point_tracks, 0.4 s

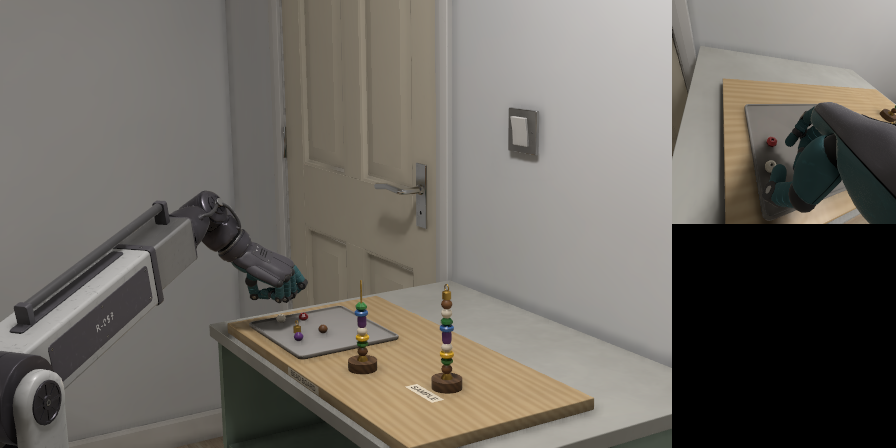R -107 144 1885, 8 84 54, 99 0 -16, 12, tips 18 26 104, 18 69 106, 6 36 86, -8 31 78, -18 33 70. Base. Camera 615, -3 -98 -22
0: (270.0, 246.9, 1.821)
1: (269.2, 300.0, 1.888)
2: (286.1, 300.3, 1.883)
3: (0.018, 0.026, 0.104)
4: (0.018, 0.069, 0.106)
5: (0.006, 0.036, 0.086)
6: (-0.008, 0.031, 0.078)
7: (-0.018, 0.033, 0.070)
base: (0.000, 0.000, 0.000)

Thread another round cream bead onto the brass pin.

0: (266.8, 256.8, 1.834)
1: (266.9, 309.0, 1.902)
2: (283.5, 309.5, 1.896)
4: (0.017, 0.069, 0.106)
5: (0.006, 0.036, 0.087)
7: (-0.018, 0.033, 0.071)
